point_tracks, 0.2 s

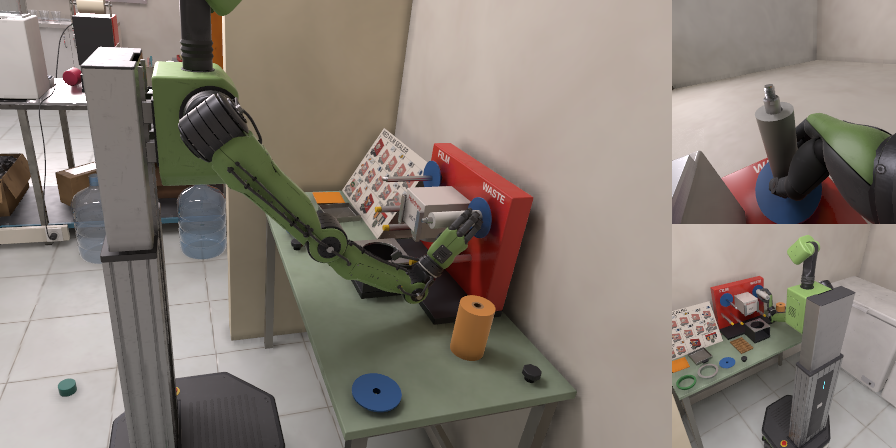R 326 -18 1234, 63 -64 44, 23 -39 -89, 31, tips 17 22 124, 21 67 125, 4 70 125, -12 65 121. Base. Camera 775, 8 -89 -44
0: (439.5, 247.5, 1.181)
1: (460.7, 220.0, 1.257)
2: (470.1, 211.7, 1.211)
3: (0.017, 0.022, 0.124)
4: (0.021, 0.067, 0.125)
5: (0.004, 0.070, 0.125)
6: (-0.012, 0.065, 0.121)
base: (0.000, 0.000, 0.000)

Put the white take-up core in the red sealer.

0: (441.5, 247.2, 1.182)
1: (463.8, 218.8, 1.251)
2: (470.6, 212.9, 1.219)
3: (0.014, 0.041, 0.120)
4: (0.020, 0.059, 0.122)
5: (0.004, 0.063, 0.123)
6: (-0.012, 0.062, 0.121)
